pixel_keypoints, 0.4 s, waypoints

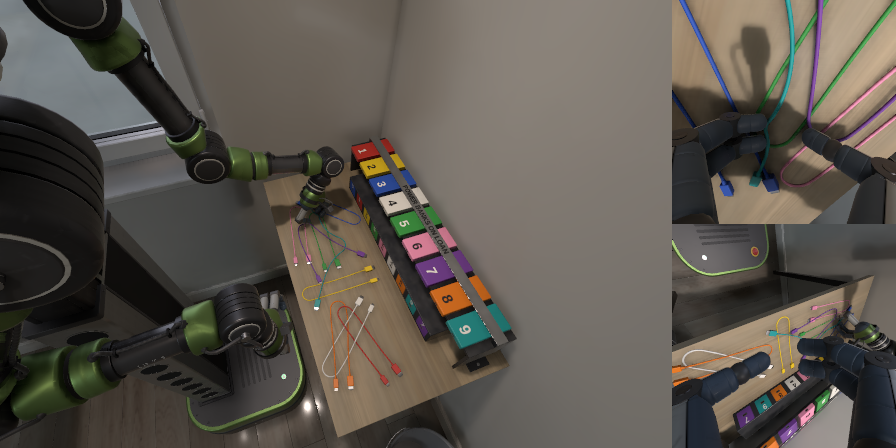R -126 213 745, 5 0 100, -27 -96 1, 25, tips 0 -22 130, 12 21 130, -12 21 130. L -76 -19 1117, -2 57 82, -73 55 -40, 33, tips 0 26 129, 12 -24 131, -12 -24 130. Base. Camera 910, 1 -58 -82

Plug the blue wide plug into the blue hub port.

R432662500448651500442619500t500500500i500500500m500500500 L470446459469488466483470466t500500500i500500500m500499500
